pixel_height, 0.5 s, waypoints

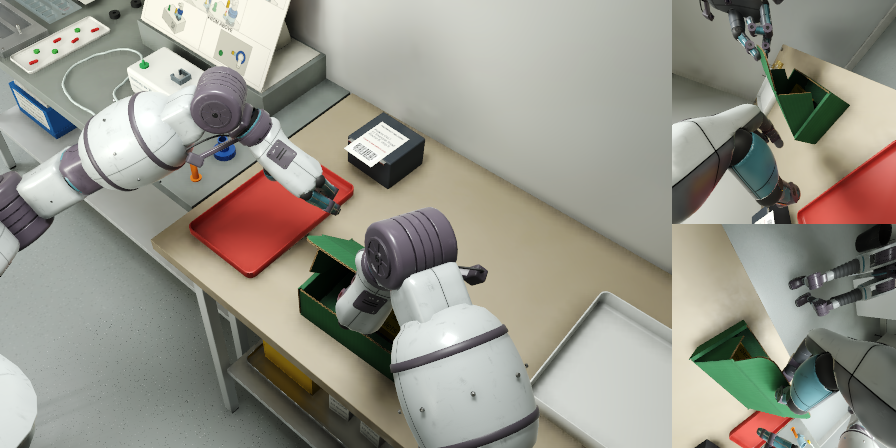R 43 860 629, -4 57 82, -46 72 -52, 0, tips 22 46 152, 27 62 153, 9 56 78. L -38 934 864, 31 88 34, -75 1 66, 46, tips 21 -13 153, 21 -103 155, 9 -54 93. Base. Camera 1083, 0 76 65, 100 0 0

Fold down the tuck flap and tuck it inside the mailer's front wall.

R364277222500500500500t504525490i503479489m500500500 L368211131476499522512t500508500i500492500m500500499 B500500500
